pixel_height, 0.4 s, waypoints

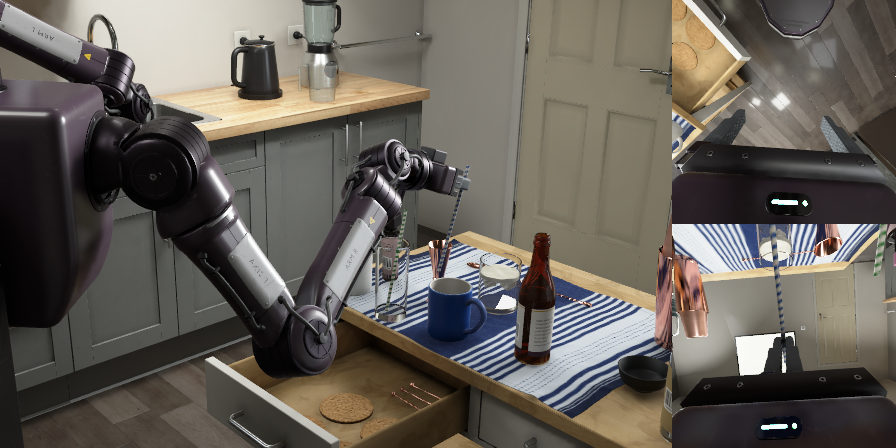R 222 464 1494, 68 35 64, -68 0 73, 5. L -361 533 1504, 0 100 0, -100 0 7, 110. Camera 882, 0 34 94, 100 -1 0

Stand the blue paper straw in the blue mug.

R471182419502500498501 L134215349500500500500
